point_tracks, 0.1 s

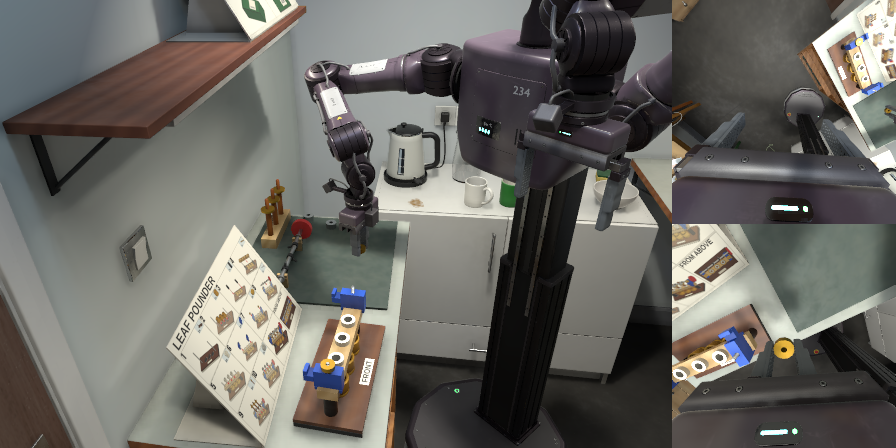R 59 57 1291, 5 85 52, 54 -46 71, 27. L 302 -28 706, 4 85 52, -63 -38 68, 110. Base. Camera 930, -4 -85 -52
0: (357.9, 203.8, 1.229)
1: (354.1, 251.0, 1.275)
2: (363.8, 241.6, 1.308)
10: (577.3, 116.6, 0.644)
11: (517.9, 185.7, 0.750)
12: (606.6, 220.4, 0.662)
base: (0.000, 0.000, 0.000)

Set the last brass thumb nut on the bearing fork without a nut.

0: (355.8, 208.5, 1.189)
1: (353.9, 257.2, 1.234)
2: (360.5, 247.5, 1.268)
10: (577.8, 116.6, 0.644)
11: (518.2, 185.8, 0.750)
12: (607.1, 220.4, 0.662)
